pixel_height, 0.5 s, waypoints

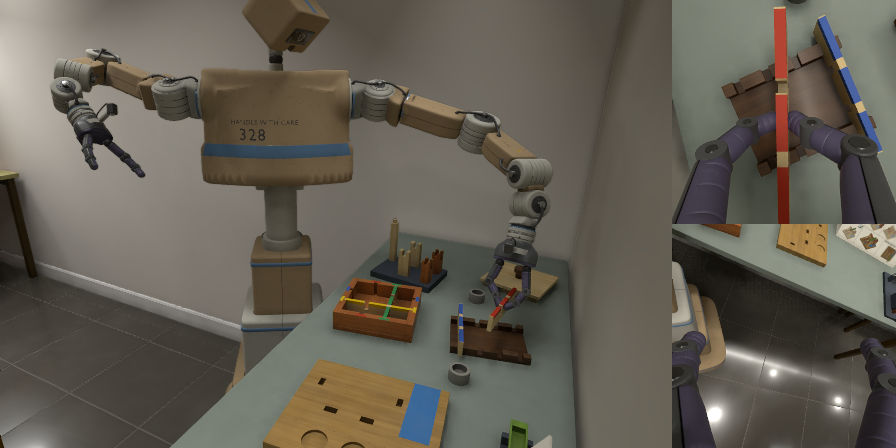R -513 214 991, 61 67 -41, -25 -32 -91, 126, tips 0 -74 146, 0 74 147. L 390 490 863, -25 91 -33, -80 0 59, 2, tips 0 8 144, 0 -10 146. Base. Camera 596, 0 33 94, 100 -1 0

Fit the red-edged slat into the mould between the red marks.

R117168382500500500500 L472296108499568501498t500475484i500538474 B500500500
